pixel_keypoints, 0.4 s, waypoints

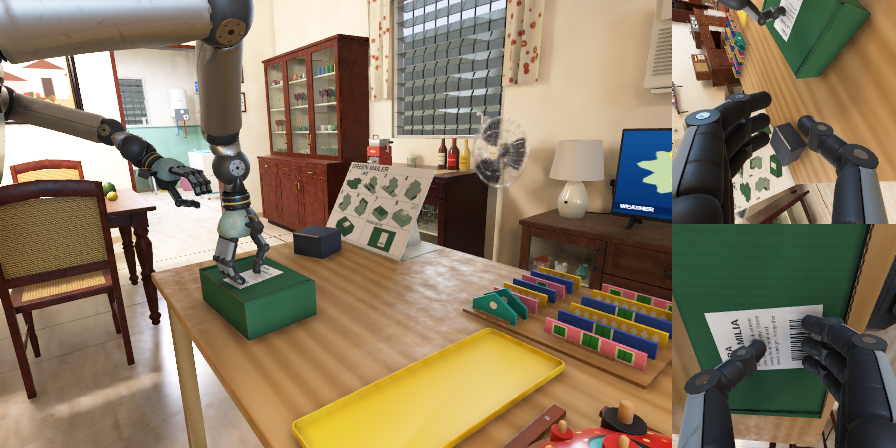R -202 105 869, 7 96 27, -72 24 -66, 34, tips 0 -27 145, 23 25 147, 0 25 147, -23 25 147. L -373 -74 1050, 80 58 -13, -50 78 36, 27, tips 0 23 145, 23 -21 146, 0 -22 146, -23 -21 147. Base. Camera 411, -4 -97 -25

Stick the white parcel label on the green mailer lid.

R403454466423529470398541465t500500500i500499499m500501501r500499499 L330421500359466498364449501t500499501i500500500m500500500r500500500 B500500500
